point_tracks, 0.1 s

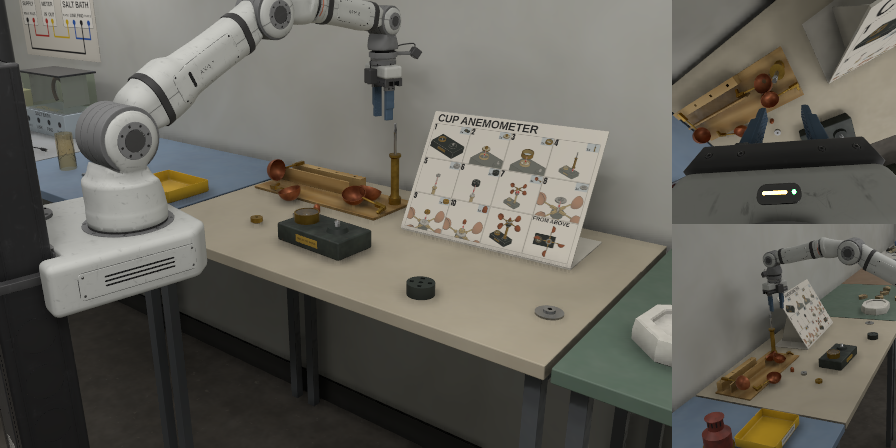R 118 -277 1743, 2 94 34, 41 30 -86, 49. Base. Camera 594, -2 -94 -34
0: (382.1, 63.6, 1.702)
1: (375.7, 110.1, 1.772)
2: (388.5, 114.7, 1.713)
base: (0.000, 0.000, 0.000)

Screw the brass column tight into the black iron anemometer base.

0: (382.1, 63.6, 1.702)
1: (375.7, 110.0, 1.772)
2: (388.5, 114.6, 1.713)
base: (0.012, 0.000, 0.000)
